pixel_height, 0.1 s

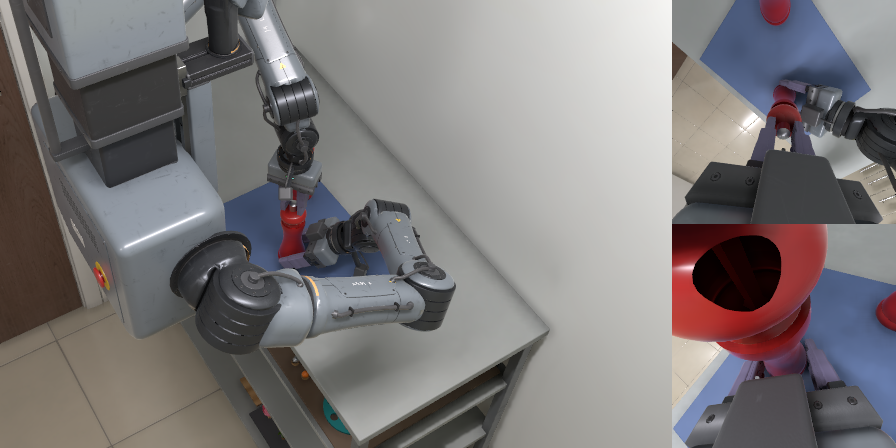R -6 1536 1149, -73 64 23, 29 0 96, 58. L -6 1382 1149, 0 100 0, 94 0 -35, 25. Base. Camera 1566, 4 78 62, 100 -6 0

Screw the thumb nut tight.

R291250030500500500484 L293203184500441500500 B500500500
